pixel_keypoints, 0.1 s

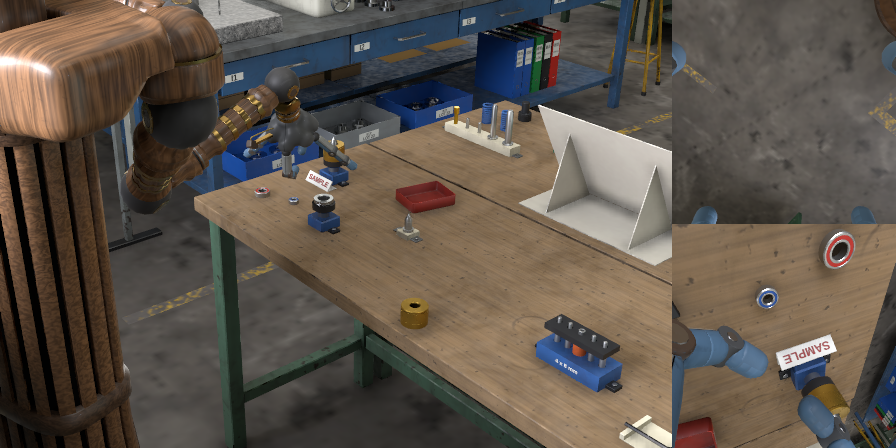R -95 -158 2419, 11 59 80, 25 -80 55, 41, tips 0 -31 162, 138 0 165, 0 30 162, -143 0 160. L -717 -334 2396, 10 82 56, 51 43 -74, 195, tips 0 110 179, 110 0 179, 0 -110 179, -110 0 179. Base. Camera 1094, 0 -89 -46

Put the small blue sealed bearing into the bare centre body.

R456359508457425501464398507i505500496m500500500r497500497 L206238500231325500207283500 B500500500
